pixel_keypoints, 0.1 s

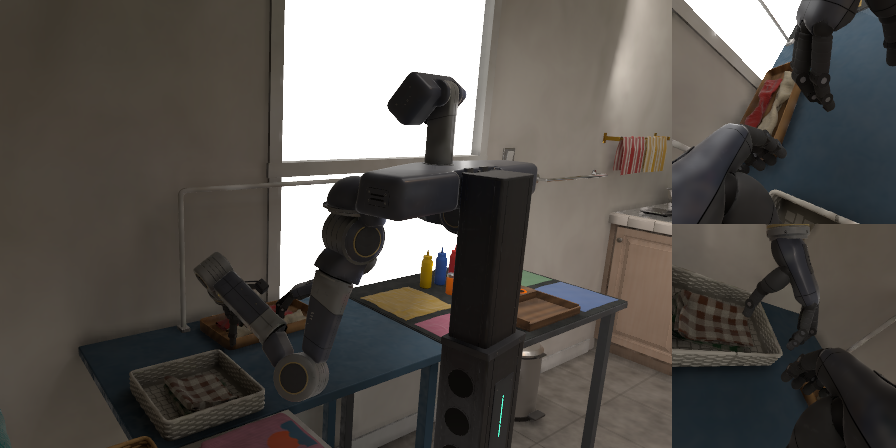R -97 258 1389, -22 95 23, -97 -23 3, 79, tips 15 0 124, 21 94 126, 4 94 125, -13 95 122, -28 93 107. L -243 269 1350, -3 95 30, -16 29 -94, 79, tips 15 0 124, 21 -94 125, 4 -94 125, -13 -95 122, -27 -93 108. Base. Camera 706, 4 -98 -22

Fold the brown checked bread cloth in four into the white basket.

R483581521493651518454635525t500495500i500505500m500505500r500505499l500504498 L413595504409676503417643508t500505500i500495500m500495500r500495499l499493497 B500500500
